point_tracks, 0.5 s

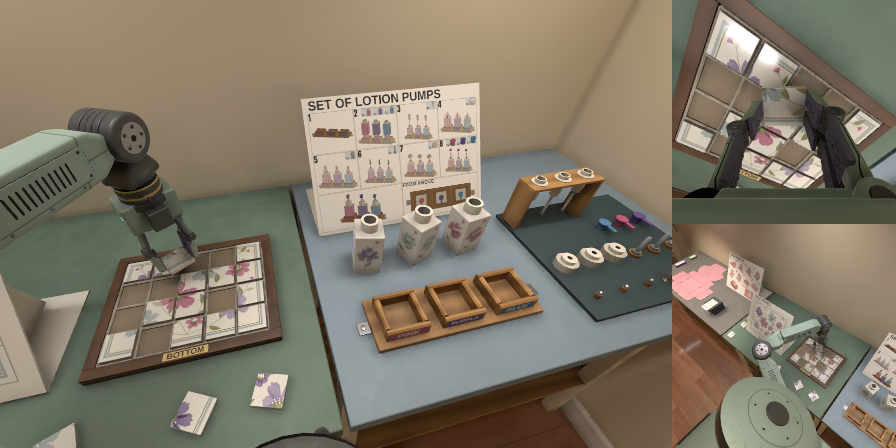R -309 58 593, -1 73 69, 68 -50 53, 47. Base. Camera 513, 0 -74 -68
0: (147.7, 204.9, 0.511)
1: (155.7, 263.1, 0.575)
2: (189.7, 243.7, 0.611)
base: (0.000, 0.000, 0.000)

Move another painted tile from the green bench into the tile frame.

0: (113.6, 263.5, 0.431)
1: (127.5, 316.4, 0.505)
2: (169.8, 304.8, 0.520)
